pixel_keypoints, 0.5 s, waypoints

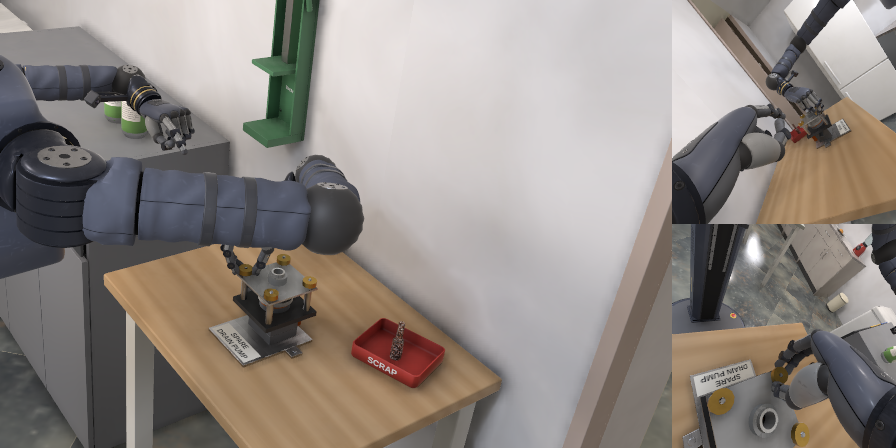R -159 76 1487, -12 86 49, -98 -19 9, 17, tips 15 31 124, 24 63 125, 6 62 125, -10 41 58, -21 40 52. L -321 -133 1673, 34 94 1, -59 21 78, 0, tips 32 -78 95, 29 -109 121, 6 -40 64, -10 -38 59, -22 -37 55. Camera 958, 12 -86 -50

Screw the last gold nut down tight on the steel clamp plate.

R415475500413567496408558504t503519494i498489497m500492497r499501498l500501499 L320316500t500499499i500500501m500500500r500500500l500500500
